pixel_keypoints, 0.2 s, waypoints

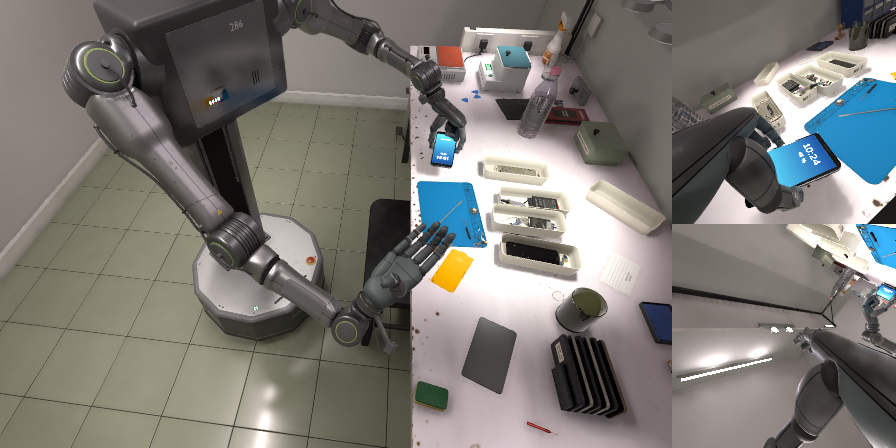R 168 55 721, 18 -62 -76, 73 -43 53, 114, tips 17 -44 125, 25 155 126, 5 155 126, -15 155 122, -37 148 100. L 379 -268 1295, -5 78 62, -95 -24 22, 45, tips 18 -13 148, 18 -98 149, 7 -54 75, -12 -51 66, -26 -50 60. Camera 1658, -1 -64 -77

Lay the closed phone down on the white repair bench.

R565587500563566500605518500t500500500i500500500m500500500r500500500l500501499 L613342538598387535612391538t502479498i502521498m500501500r500500500l501500500
